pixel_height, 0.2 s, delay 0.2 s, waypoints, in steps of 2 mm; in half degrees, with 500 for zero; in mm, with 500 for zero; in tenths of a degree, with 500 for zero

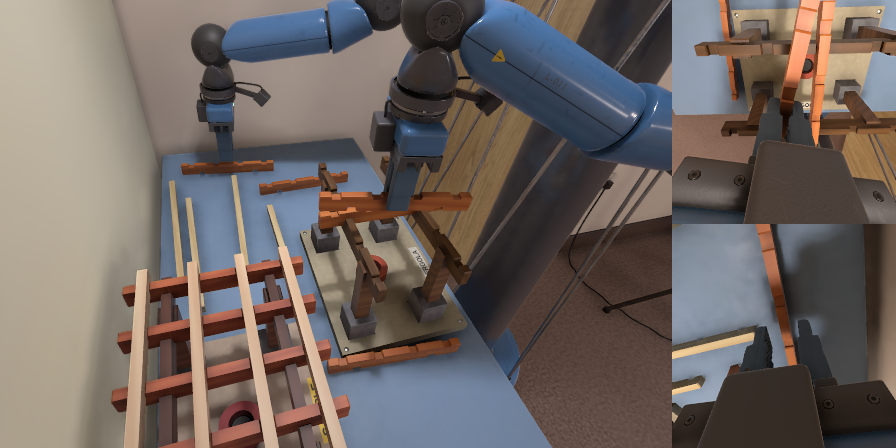R -208 482 747, 0 100 0, -18 0 98, 29. L 104 312 400, 0 100 0, -10 -1 100, 10. Base. Camera 1299, 5 68 74, 100 -8 0

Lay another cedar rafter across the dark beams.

R226149409 L412224489499486500490 B500500500
